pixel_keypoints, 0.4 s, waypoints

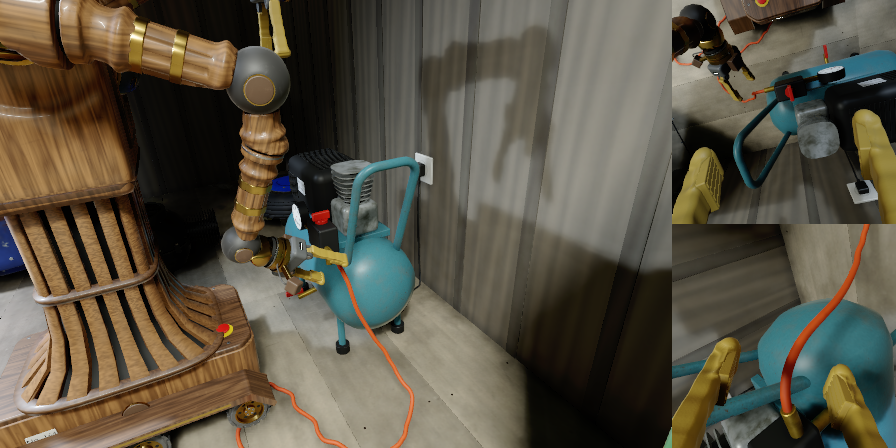R -14 97 854, 78 28 56, -61 54 57, 67. L -122 -340 778, 8 90 42, -40 -36 84, 100. Camera 798, -8 -90 -42

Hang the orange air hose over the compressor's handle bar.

R446554517504555518481585516 L428141500
